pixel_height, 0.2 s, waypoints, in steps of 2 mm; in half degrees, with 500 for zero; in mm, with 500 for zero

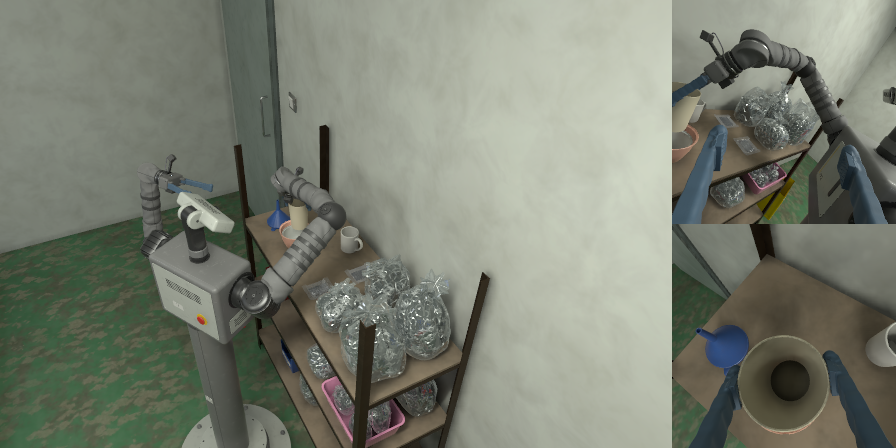R -145 1316 1816, 18 84 51, 95 0 -33, 87. L -523 1168 1691, 91 7 -41, -37 -32 -87, 124. Camera 2480, 1 62 79, 100 -1 0

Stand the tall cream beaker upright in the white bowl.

R294205581499500500488 L199191656
